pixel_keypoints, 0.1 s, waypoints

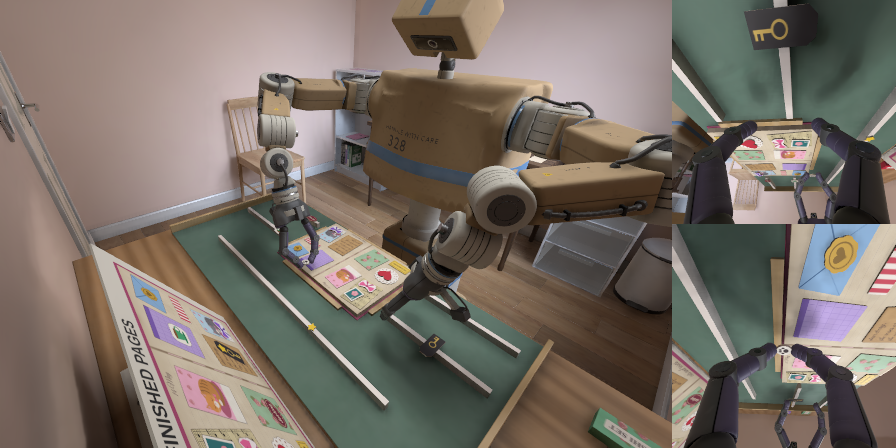R -75 87 745, 25 95 20, 75 -33 58, 15, tips 0 -16 146, 0 15 147. L 128 161 620, -25 59 77, -78 34 -52, 64, tips 0 41 146, 0 -40 146. Base. Camera 524, 2 -85 -52

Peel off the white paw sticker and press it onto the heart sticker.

R486483493496557499503552488t500501499i500496498 L614599447564659446593623459t500501500i500500500 B501500499
